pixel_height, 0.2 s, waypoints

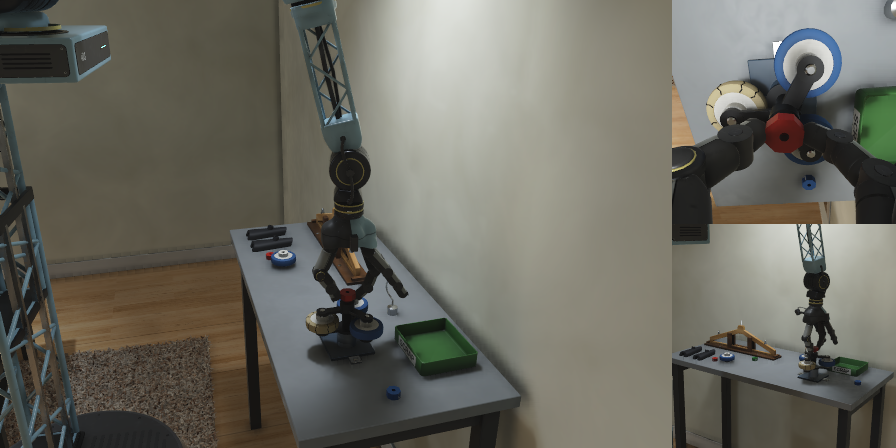R 30 605 1107, 0 100 -1, 99 0 17, 27, tips 0 -26 175, 30 112 167, 0 24 178, -30 113 166. Camera 743, 0 38 93, 100 -1 0

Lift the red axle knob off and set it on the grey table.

R346289140501445501485t500515495i500496503m500475490r500492505
